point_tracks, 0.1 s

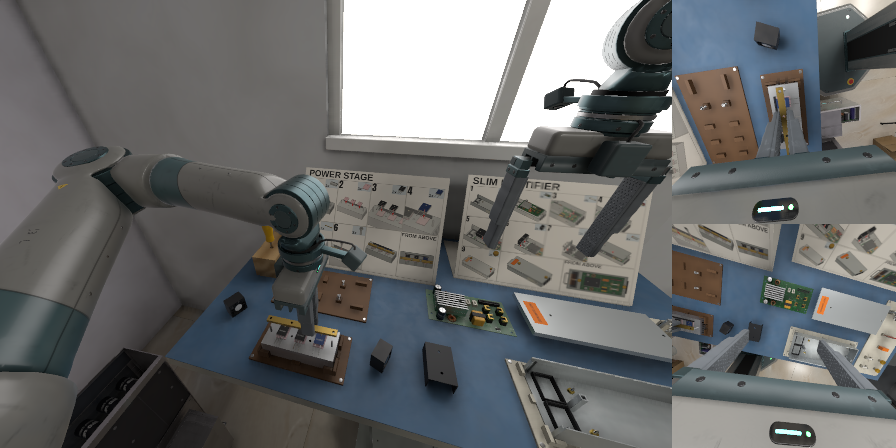R 320 29 353, 0 85 52, 99 8 -12, 128. L -51 196 438, 0 85 52, -24 51 -83, 12. Base. Camera 483, 0 -85 -53
0: (582.0, 166.4, 0.290)
1: (487.5, 237.4, 0.362)
2: (591.2, 245.6, 0.344)
10: (304.4, 279.0, 0.375)
11: (306.2, 330.6, 0.425)
12: (311.6, 316.4, 0.451)
base: (0.000, 0.000, 0.000)

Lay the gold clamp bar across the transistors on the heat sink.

0: (582.3, 166.6, 0.290)
1: (487.7, 237.5, 0.362)
2: (591.4, 245.7, 0.344)
10: (301.7, 284.9, 0.373)
11: (304.7, 333.5, 0.427)
12: (308.3, 324.2, 0.443)
